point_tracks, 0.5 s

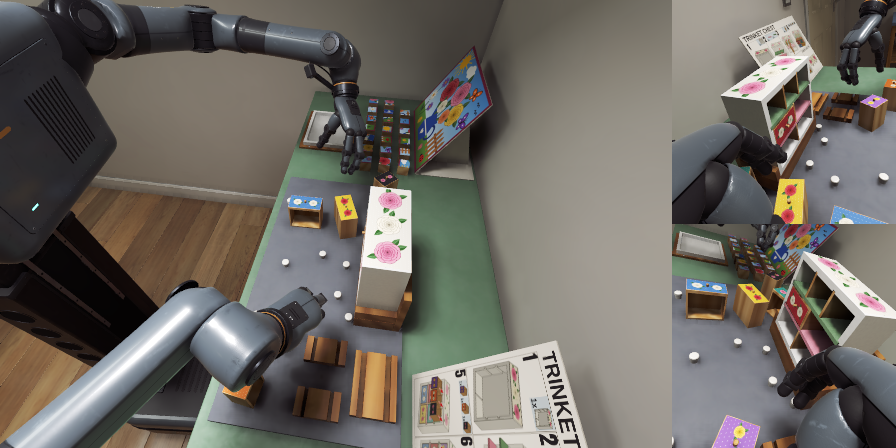R -85 172 579, -22 50 84, 73 -48 48, 74, tips 17 1 124, 28 92 125, 6 92 125, -13 40 67. L -5 -168 800, -37 77 52, -59 -63 50, 96, tips 17 12 122, 29 -105 124, 6 -106 125, -13 -40 66. Base. Camera 719, 2 -64 -77
0: (294.9, 299.0, 0.478)
1: (264.8, 337.1, 0.556)
2: (307.4, 303.8, 0.602)
3: (0.017, 0.001, 0.124)
4: (0.028, 0.092, 0.125)
5: (0.006, 0.092, 0.125)
6: (-0.013, 0.040, 0.067)
10: (352.8, 108.1, 0.738)
11: (319.7, 142.6, 0.829)
12: (347.6, 167.4, 0.771)
13: (0.017, 0.012, 0.122)
14: (0.029, -0.105, 0.124)
15: (0.006, -0.106, 0.125)
16: (-0.013, -0.040, 0.066)
base: (0.000, 0.000, 0.000)

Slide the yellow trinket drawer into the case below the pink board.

0: (276.7, 333.2, 0.376)
1: (243.4, 345.9, 0.474)
2: (302.8, 318.0, 0.502)
10: (378.0, 157.4, 0.748)
11: (345.0, 177.6, 0.855)
12: (356.2, 209.9, 0.784)
13: (0.017, 0.011, 0.122)
15: (0.006, -0.105, 0.125)
16: (-0.013, -0.041, 0.066)
base: (0.000, 0.000, -0.001)
